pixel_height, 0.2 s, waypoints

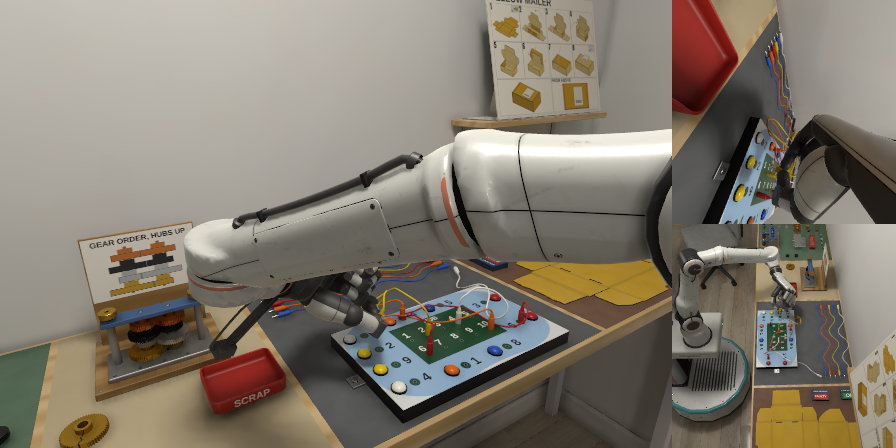R 65 340 553, 81 59 6, -6 -1 100, 0, tips 24 54 155, 26 77 157, 10 64 89, -14 61 79, -31 60 72. Base. Camera 419, -1 31 95, 100 3 0

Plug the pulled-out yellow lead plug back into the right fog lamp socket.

R383325066500500495500t501506497i501494497m500500500r500500499l501499500 B500500500
